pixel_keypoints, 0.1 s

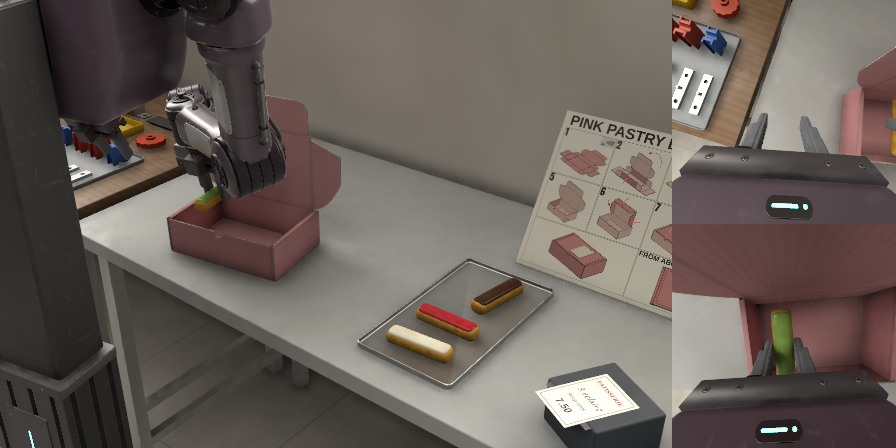R -234 -61 1647, 15 74 65, 87 21 -45, 27. L -448 -150 1704, 24 55 80, 89 21 -41, 46. Base. Camera 836, -2 -88 -48

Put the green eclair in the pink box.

R367383502374452501391459502 L253331500294393500269385500 B500500500
